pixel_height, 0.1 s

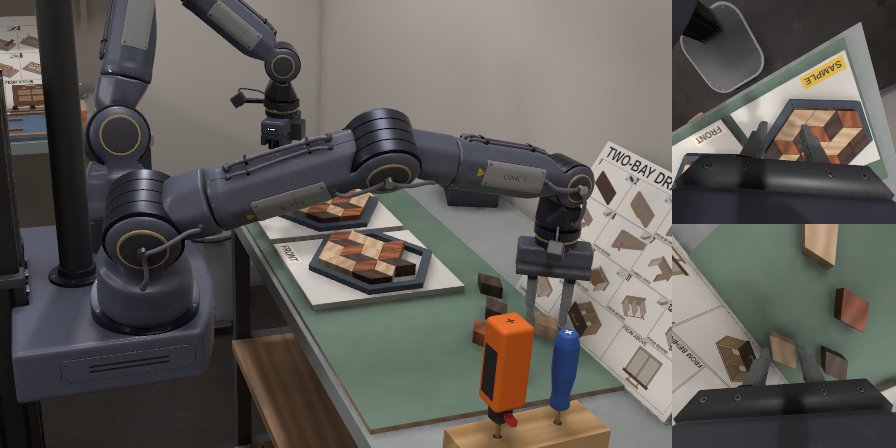R 350 666 1269, 0 100 0, -99 0 17, 40. L -93 594 1699, 0 100 0, 27 0 96, 46. Base. Camera 707, 1 38 92, 100 -3 0

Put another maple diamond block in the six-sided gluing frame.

R545314040500499500494 L280173114 B500500500
